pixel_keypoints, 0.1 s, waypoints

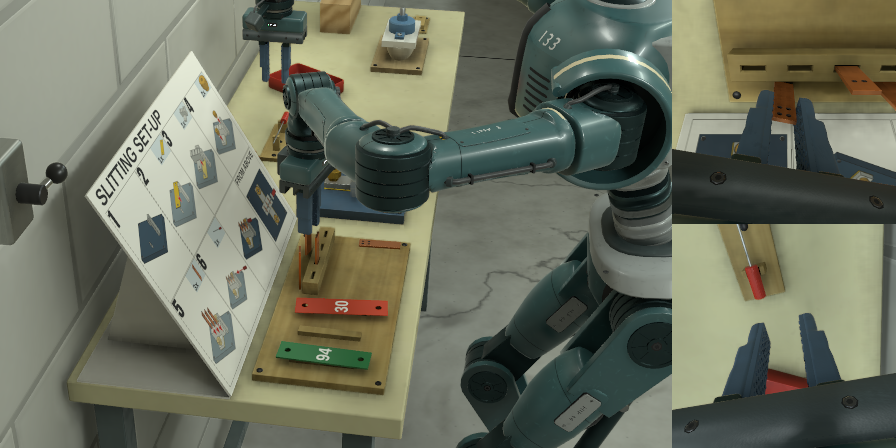R -113 -278 1970, -2 86 52, -99 -10 13, 25. L -41 -4 1598, -2 86 52, -37 47 -80, 18. Base. Camera 891, 1 -86 -52

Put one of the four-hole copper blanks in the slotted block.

R438185500451279500427276500 L474346489471463490477447489 B500500500
